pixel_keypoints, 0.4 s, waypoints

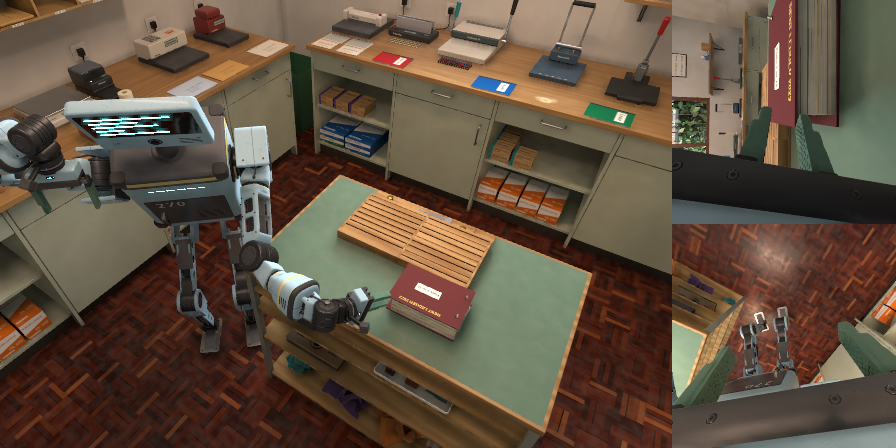R -670 -47 1113, 0 72 69, -99 11 -11, 110. L 145 226 1316, 84 -13 53, -27 75 61, 27. Base. Camera 1166, 0 -72 -69

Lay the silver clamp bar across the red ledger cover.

R216414500 L522601475540616491552596501 B500500500
